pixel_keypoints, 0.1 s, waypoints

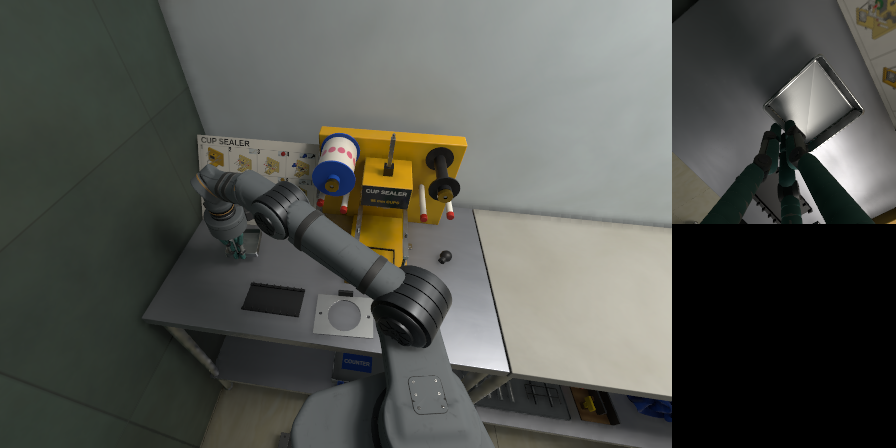R -300 93 928, -4 63 78, -1 -78 63, 8. Base. Head -15 47. Camera 802, 0 -68 -73

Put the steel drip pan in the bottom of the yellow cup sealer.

R396509448405550456406542450 B500500500 E497500
